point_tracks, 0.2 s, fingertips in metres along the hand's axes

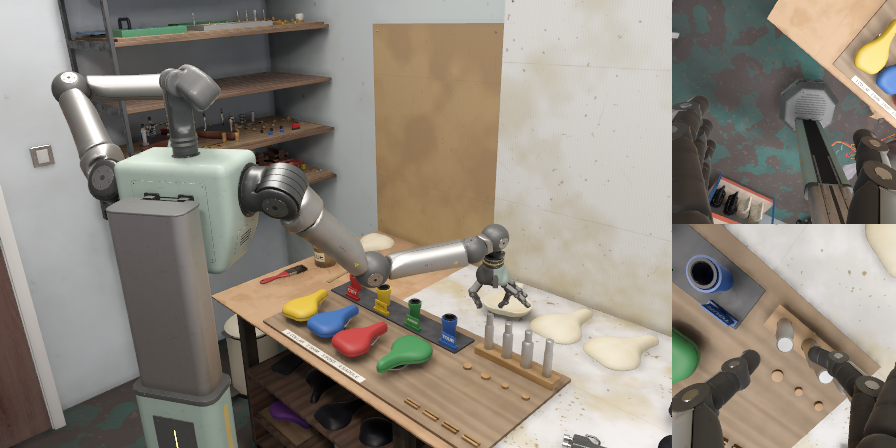R 459 237 1720, 8 85 51, 99 -3 -11, 44, tips 0 -32 145, 23 103 129, 0 30 147, -23 102 129. L -488 -155 1897, 5 93 36, 95 6 -29, 126, tips 0 76 145, 23 -74 147, 0 -74 147, -23 -74 147. Base. Camera 1059, -5 -93 -36
0: (491.6, 269.8, 1.658)
1: (478.4, 302.7, 1.723)
2: (500.4, 302.3, 1.716)
3 thumb: (0.000, -0.032, 0.145)
4 index: (0.023, 0.103, 0.129)
5 middle: (0.000, 0.030, 0.147)
6 ring: (-0.023, 0.102, 0.129)
10: (181.0, 139.7, 1.853)
11: (206.1, 176.6, 1.876)
12: (166.9, 174.8, 1.918)
13 thumb: (0.000, 0.076, 0.145)
14 index: (0.023, -0.074, 0.147)
15 middle: (0.000, -0.074, 0.147)
16 ring: (-0.023, -0.074, 0.147)
base: (0.000, 0.000, 0.000)

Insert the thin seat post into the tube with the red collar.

0: (491.2, 269.8, 1.658)
1: (477.9, 302.7, 1.724)
2: (500.0, 302.3, 1.717)
4 index: (0.023, 0.102, 0.129)
6 ring: (-0.023, 0.103, 0.128)
10: (180.9, 139.8, 1.854)
11: (206.0, 176.6, 1.876)
12: (166.9, 174.8, 1.918)
